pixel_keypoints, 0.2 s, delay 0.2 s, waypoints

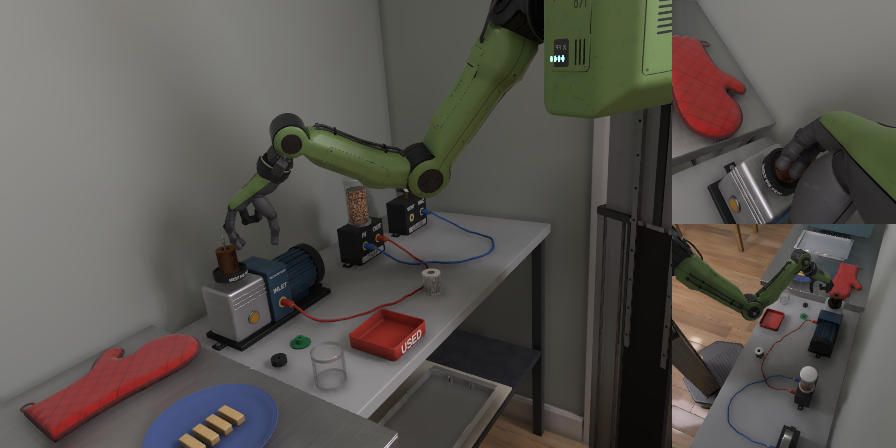R -157 32 1012, 17 92 36, -97 9 22, 58, tips 15 11 124, 24 83 125, 6 83 126, -10 40 65. Base. Camera 560, -13 -94 -32

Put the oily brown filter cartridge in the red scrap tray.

R369423538402504530365507537t500500500i500500500m500500500r500500500 B500500500
